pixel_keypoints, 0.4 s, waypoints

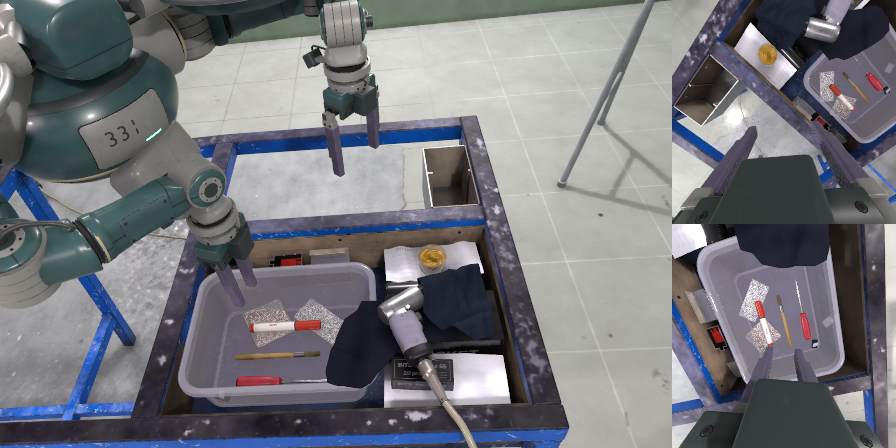R -145 104 847, 14 70 70, -36 70 -62, 30. L 35 -118 908, 11 70 70, -67 58 -47, 80. Camera 850, -11 -70 -70

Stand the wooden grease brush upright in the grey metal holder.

R405616623427658612423695611 L513303500
